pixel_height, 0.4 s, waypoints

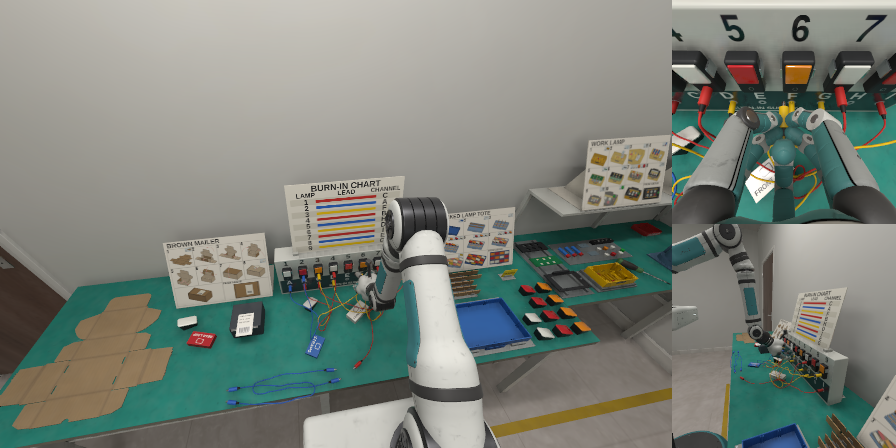R 116 862 653, -13 63 76, 66 63 -41, 15, tips 0 -17 147, 16 -5 147, 6 6 143, 12 -17 93, -8 -4 143. Base. Camera 1010, 0 64 77, 100 0 0

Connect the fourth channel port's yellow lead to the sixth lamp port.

R363279147499500499498t500500500i501500500m490491492r501499500l511507492 B500500500
